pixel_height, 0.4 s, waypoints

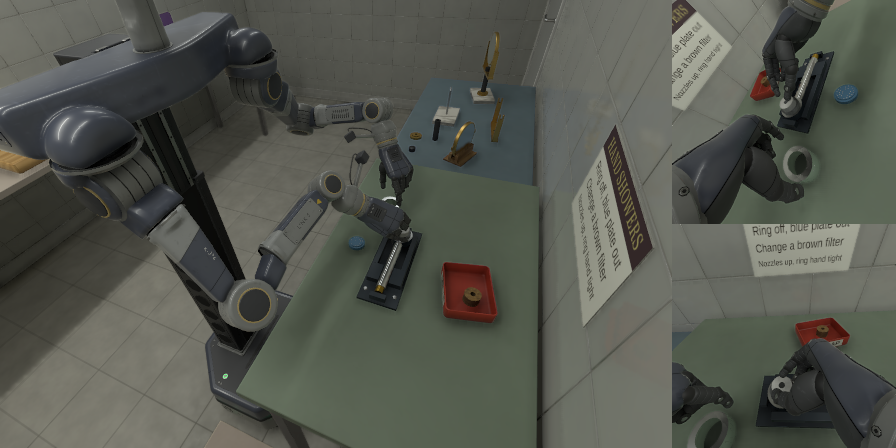R 128 612 643, 41 77 50, 78 0 -63, 10, tips 15 29 124, 15 64 126, 6 44 74, -10 40 66, -21 39 59. L 123 628 775, 0 100 0, -41 0 91, 51, tips 15 -2 124, 15 -92 126, 7 -44 74, -10 -41 66, -22 -39 59. Base. Camera 702, -4 69 72, 100 6 0

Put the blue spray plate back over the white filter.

R375226082504494497531t500480500i500521500m500500500l500500500 L390192074500500500501t500500500i500500500m500500500r500500500l501500499
